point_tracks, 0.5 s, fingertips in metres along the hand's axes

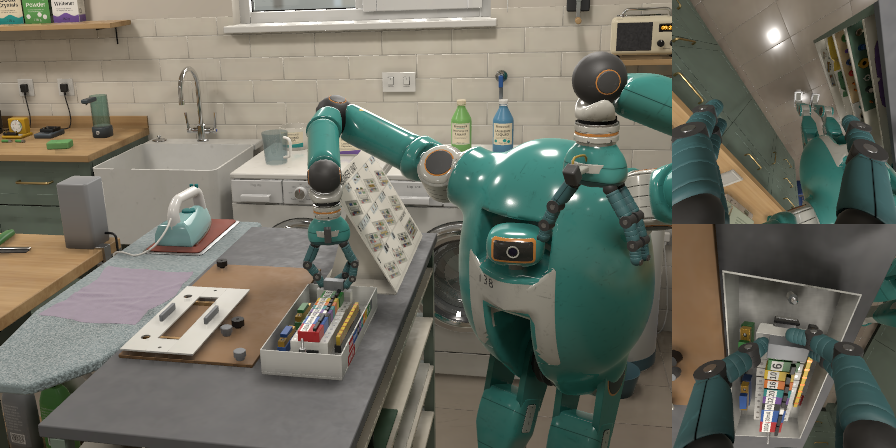R -7 123 1810, 7 95 30, 100 -6 -6, 27, tips 0 -24 145, 12 10 142, -12 30 147. L 366 26 1196, 4 95 30, -72 -18 67, 126, tips 0 75 145, 12 -74 147, -12 -74 147. Base. Camera 1647, -5 -95 -30
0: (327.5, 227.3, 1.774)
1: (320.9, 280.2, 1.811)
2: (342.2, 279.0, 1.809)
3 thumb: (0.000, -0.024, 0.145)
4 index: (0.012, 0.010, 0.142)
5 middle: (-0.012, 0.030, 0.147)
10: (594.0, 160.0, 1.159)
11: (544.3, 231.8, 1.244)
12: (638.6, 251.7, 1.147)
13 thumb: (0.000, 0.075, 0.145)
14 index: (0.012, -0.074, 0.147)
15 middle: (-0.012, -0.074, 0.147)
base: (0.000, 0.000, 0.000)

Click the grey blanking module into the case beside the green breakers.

0: (327.6, 232.9, 1.778)
1: (324.3, 285.4, 1.815)
2: (338.9, 284.7, 1.813)
3 thumb: (0.000, -0.010, 0.140)
5 middle: (-0.012, 0.005, 0.139)
